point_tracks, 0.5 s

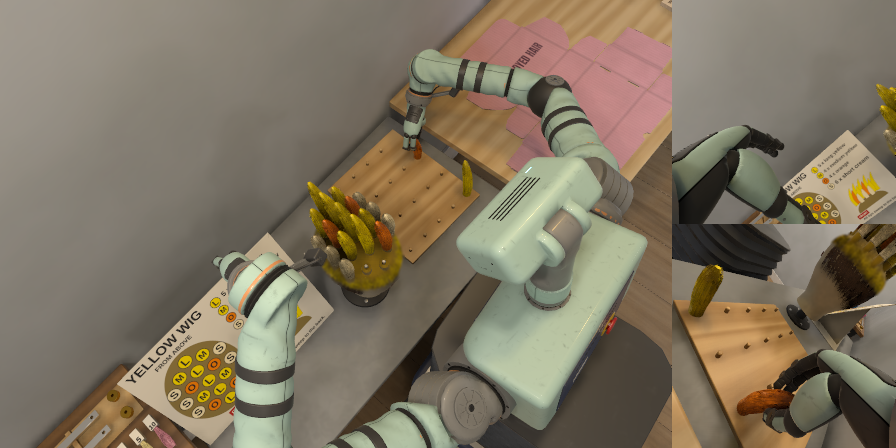R 206 -217 1415, 14 38 92, -46 84 -28, 21, tips 13 23 104, 20 57 105, 5 57 105. L -125 90 817, 12 41 91, 79 52 -34, 81, tips 13 10 103, 18 -89 104, 3 -90 105. Base. Camera 1302, -12 -41 -91
0: (413.3, 114.1, 1.306)
1: (417.1, 133.6, 1.421)
2: (410.5, 146.1, 1.410)
3: (0.013, 0.023, 0.104)
4: (0.020, 0.057, 0.105)
5: (0.005, 0.057, 0.105)
10: (228.7, 254.4, 0.709)
11: (277.4, 301.5, 0.800)
12: (228.4, 264.4, 0.834)
13: (0.013, 0.010, 0.103)
14: (0.018, -0.089, 0.104)
15: (0.003, -0.090, 0.105)
base: (0.000, 0.000, 0.000)

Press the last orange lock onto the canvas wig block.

0: (414.1, 115.4, 1.308)
1: (416.1, 137.9, 1.420)
2: (412.9, 144.0, 1.415)
3: (0.014, 0.044, 0.097)
4: (0.019, 0.046, 0.102)
5: (0.005, 0.045, 0.101)
10: (228.6, 254.6, 0.709)
11: (277.4, 301.6, 0.800)
12: (228.5, 264.5, 0.834)
